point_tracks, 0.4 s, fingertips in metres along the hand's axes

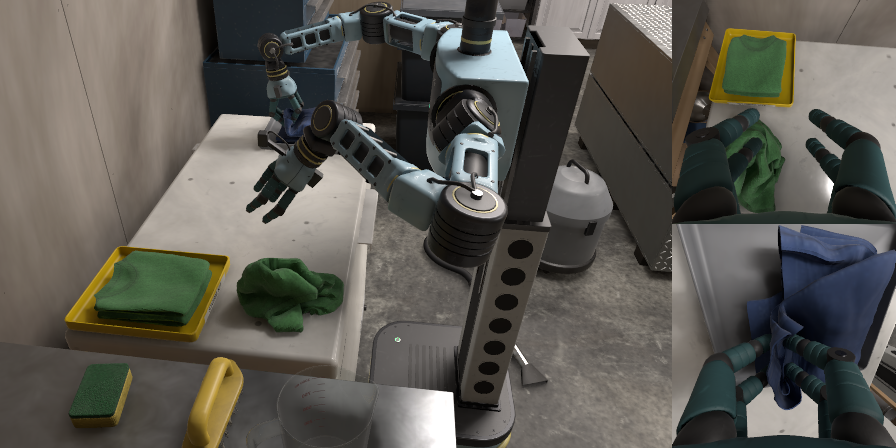R -137 -312 1623, 20 81 55, 97 -9 -22, 6, tips 18 -15 129, 19 6 128, -19 7 129, -19 -12 129. L -139 -43 1035, -63 58 51, 8 -61 79, 50, tips 18 33 131, 19 -33 131, -19 -33 131, -19 33 131. Base. Camera 764, 1 -81 -59
0: (278.9, 80.8, 1.557)
1: (285.1, 119.6, 1.625)
2: (293.3, 118.5, 1.620)
3 thumb: (0.018, -0.015, 0.129)
4 index: (0.019, 0.006, 0.128)
5 middle: (-0.019, 0.007, 0.129)
6 ring: (-0.019, -0.012, 0.129)
10: (300.3, 160.3, 0.974)
11: (265.9, 190.1, 1.063)
12: (259.1, 211.3, 1.008)
13 thumb: (0.018, 0.033, 0.131)
14 index: (0.019, -0.033, 0.131)
15 middle: (-0.019, -0.033, 0.131)
16 ring: (-0.019, 0.033, 0.131)
base: (0.000, 0.000, 0.000)

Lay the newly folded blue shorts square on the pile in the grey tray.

0: (276.6, 79.2, 1.555)
1: (274.5, 119.3, 1.629)
2: (299.7, 115.7, 1.612)
3 thumb: (0.019, -0.036, 0.131)
4 index: (0.019, 0.037, 0.131)
5 middle: (-0.019, 0.039, 0.130)
6 ring: (-0.019, -0.037, 0.131)
10: (300.3, 160.3, 0.974)
11: (265.9, 190.1, 1.063)
12: (259.0, 211.3, 1.008)
14 index: (0.019, -0.034, 0.131)
